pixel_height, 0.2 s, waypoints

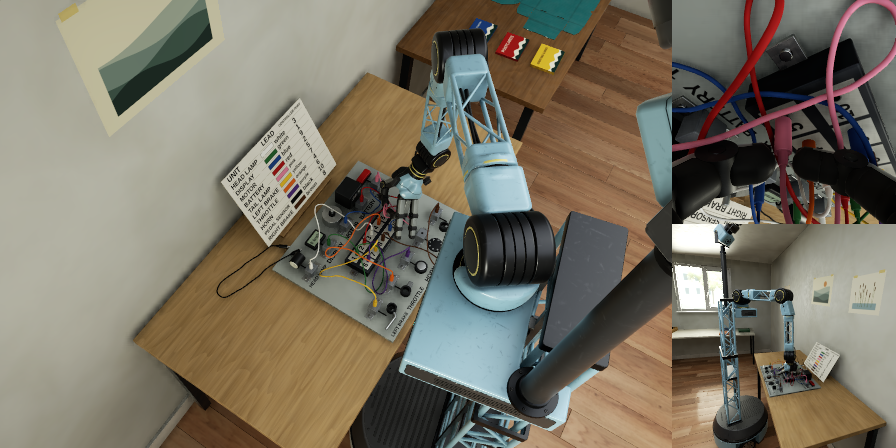R 178 1579 1036, -46 87 -20, 40 0 -92, 11, tips 0 -18 158, 30 125 157, 0 16 160, -30 123 159. Base. Camera 1657, 0 85 53, 100 0 0

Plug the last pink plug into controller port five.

R385208077500500500493t500502500i500500500m500495500r500503498 B500500500
